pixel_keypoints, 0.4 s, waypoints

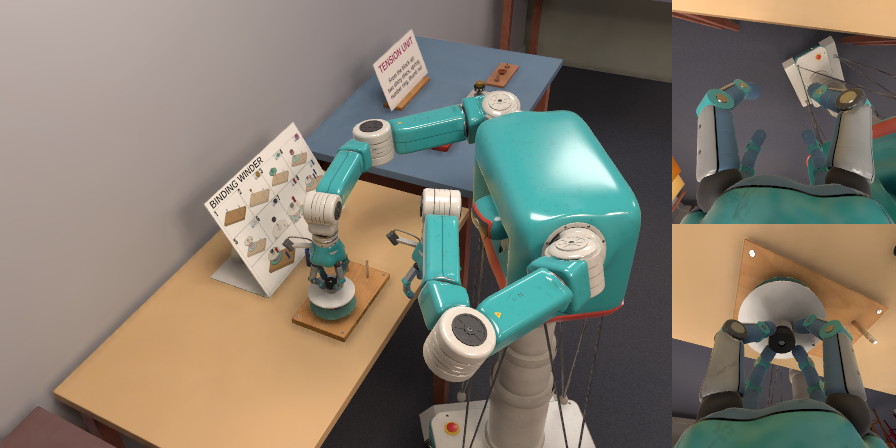R -13 132 1622, 7 77 63, 80 -43 43, 30, tips 0 -21 122, 23 0 123, 0 23 123, -22 0 123. L 192 131 1426, -1 76 65, -36 -61 71, 69, tips 0 41 123, 41 0 123, 0 -41 123, -41 0 123. Base. Camera 1216, -7 -78 -62

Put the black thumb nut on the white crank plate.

R489525500493595493494570507i500500500m500499501r503500499 L598529500582571501603617498t500500500m500500500r500500500 B500500499
